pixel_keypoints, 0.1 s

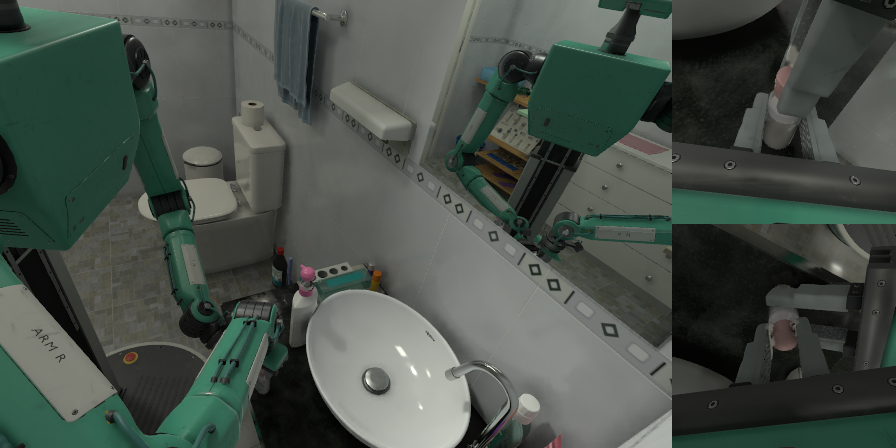R -166 332 812, -7 72 69, -88 -36 29, 23. L -170 362 838, 74 67 -4, -48 48 -74, 29. Base. Camera 852, 13 -79 -60

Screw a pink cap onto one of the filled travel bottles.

R423677500432722502421711498 L390676501421738504432718497 B500500500
